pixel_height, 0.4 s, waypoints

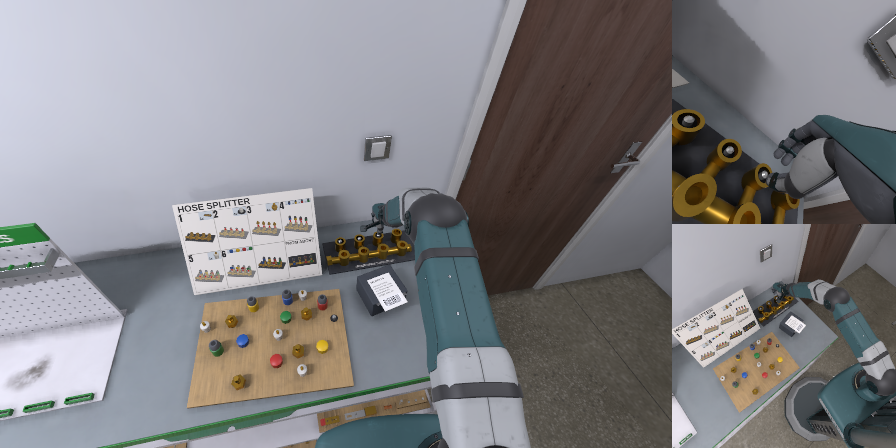R 148 828 769, 5 99 10, -9 -9 99, 21, tips 15 29 124, 24 65 125, 7 65 126. Base. Camera 928, 0 73 69, 100 0 0

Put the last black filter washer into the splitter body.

R369238120500500506499t500500500i500500500m500500500 B500500500
